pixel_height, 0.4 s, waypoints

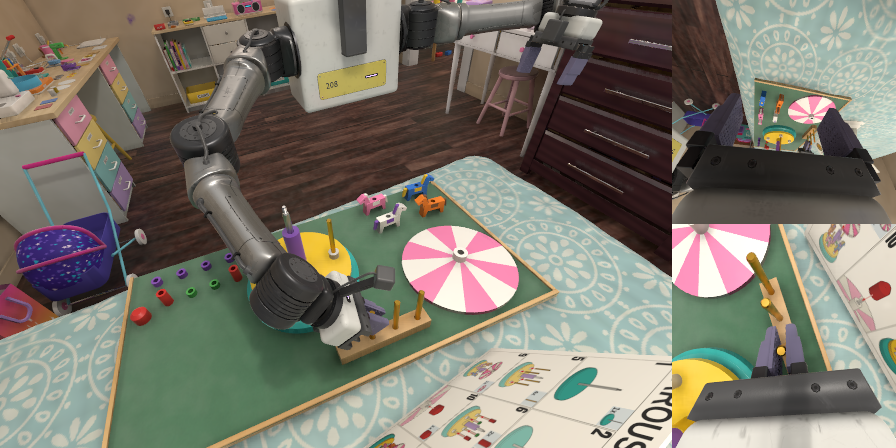R 20 451 248, 66 74 13, 19 0 -98, 9. L 440 252 712, -22 97 -9, 40 0 -92, 94. Base. Camera 542, -6 68 73, 100 9 0

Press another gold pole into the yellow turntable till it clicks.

R372311115500500500491 L544071290
